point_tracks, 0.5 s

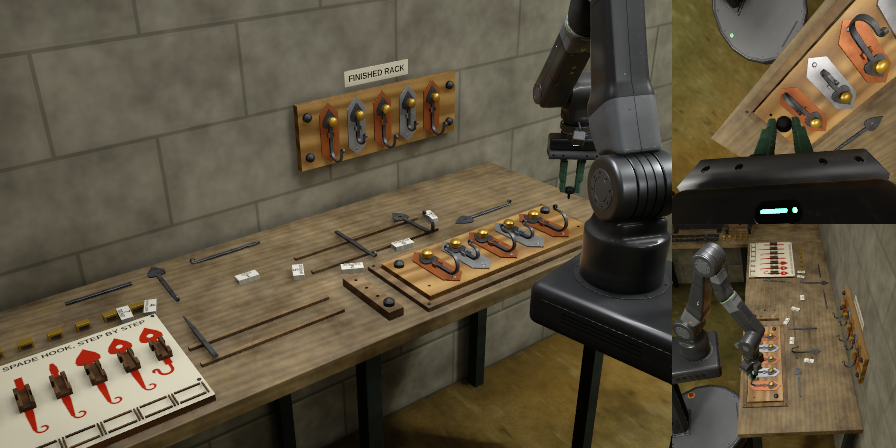R 533 -86 1591, 4 90 43, -98 -4 17, 21. Base. Camera 1572, -5 -90 -43
0: (574.6, 135.2, 1.539)
1: (578.4, 185.8, 1.587)
2: (559.5, 185.2, 1.594)
base: (0.000, 0.000, 0.000)

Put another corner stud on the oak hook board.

0: (584.6, 161.9, 1.590)
1: (583.6, 209.8, 1.640)
2: (574.7, 209.6, 1.644)
